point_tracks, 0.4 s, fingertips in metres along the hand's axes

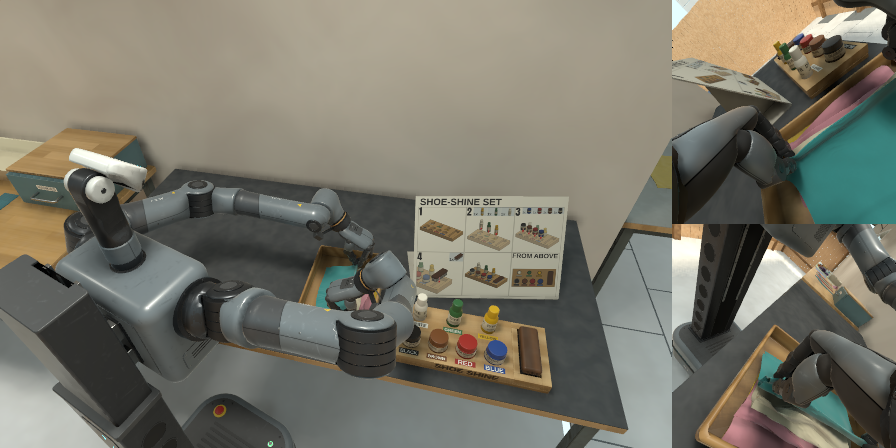R 12 244 1130, 0 75 67, -97 -16 18, 0, tips 19 37 123, 24 52 125, 6 46 124, -14 43 56. L 74 116 1274, 5 76 64, -97 -13 23, 0, tips 18 -33 122, 23 -46 124, 6 -40 121, -14 -43 56. Base. Camera 994, -3 -75 -66
0: (339.7, 284.8, 1.050)
1: (343.0, 314.4, 1.128)
2: (335.8, 312.9, 1.132)
3 thumb: (0.019, 0.037, 0.123)
4 index: (0.024, 0.052, 0.125)
5 middle: (0.006, 0.046, 0.124)
6 ring: (-0.014, 0.043, 0.056)
10: (358.8, 231.4, 1.197)
11: (356.2, 260.6, 1.277)
12: (362.6, 261.6, 1.272)
13 thumb: (0.018, -0.033, 0.122)
14 index: (0.023, -0.046, 0.124)
15 middle: (0.006, -0.040, 0.121)
16 ring: (-0.014, -0.043, 0.056)
base: (0.000, 0.000, 0.000)

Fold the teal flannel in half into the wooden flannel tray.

0: (350.0, 292.1, 1.058)
1: (352.7, 321.0, 1.136)
2: (345.5, 319.5, 1.140)
3 thumb: (0.021, 0.066, 0.109)
4 index: (0.022, 0.032, 0.116)
5 middle: (0.006, 0.033, 0.115)
6 ring: (-0.013, 0.042, 0.057)
10: (367.4, 237.8, 1.206)
11: (364.4, 266.3, 1.286)
12: (370.8, 267.3, 1.281)
13 thumb: (0.020, -0.059, 0.111)
14 index: (0.022, -0.031, 0.116)
15 middle: (0.006, -0.032, 0.116)
16 ring: (-0.013, -0.043, 0.056)
